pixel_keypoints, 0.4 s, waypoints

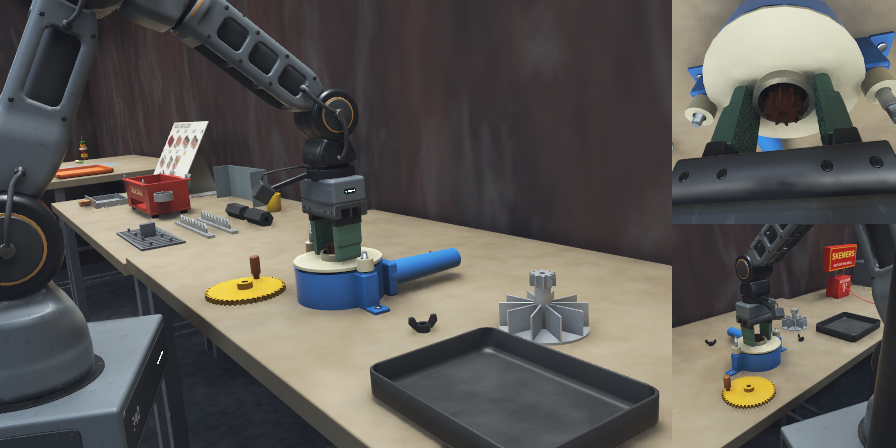R 1 34 889, 8 98 19, -51 -12 85, 50. Base. Camera 279, -8 -98 -20

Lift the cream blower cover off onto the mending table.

R489353483508484488486477480 B500500500
